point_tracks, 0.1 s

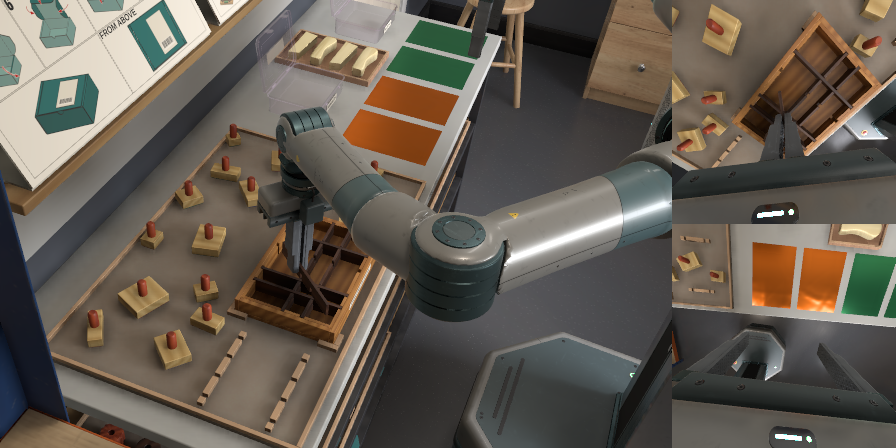R 301 -380 1506, -8 74 66, 40 -58 70, 128. L -64 64 1237, -8 74 66, 87 -27 41, 4. Base. Camera 953, 8 -74 -66
0: (496.7, -21.7, 1.426)
1: (473.5, 50.7, 1.454)
2: (492.9, 20.9, 1.558)
10: (300.0, 206.4, 1.157)
11: (302.8, 259.1, 1.242)
12: (289.9, 263.3, 1.232)
base: (0.000, 0.000, 0.000)

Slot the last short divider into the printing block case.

0: (496.8, -21.8, 1.426)
1: (473.5, 50.6, 1.454)
2: (492.9, 20.9, 1.558)
10: (302.8, 194.9, 1.179)
11: (303.4, 246.7, 1.265)
12: (295.0, 252.3, 1.253)
